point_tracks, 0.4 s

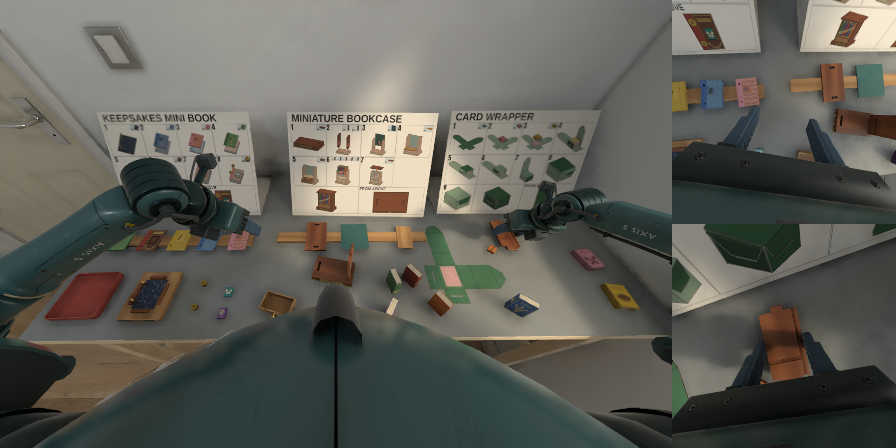R 501 24 657, 3 30 95, 100 6 -5, 52. L -211 5 494, 12 25 96, 96 22 -17, 66. Base. Head 0 50. Camera 539, 0 -65 -76
0: (540.4, 217.8, 0.542)
1: (493.2, 230.4, 0.658)
2: (518.5, 231.9, 0.655)
10: (202.2, 208.6, 0.379)
11: (257.1, 229.7, 0.487)
12: (222.6, 221.2, 0.502)
base: (0.000, 0.000, 0.000)
head: (0.000, 0.868)

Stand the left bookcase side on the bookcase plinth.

0: (551.6, 207.3, 0.514)
1: (500.7, 222.4, 0.630)
2: (526.2, 223.8, 0.627)
10: (202.1, 208.6, 0.379)
11: (257.0, 229.7, 0.487)
12: (222.6, 221.2, 0.502)
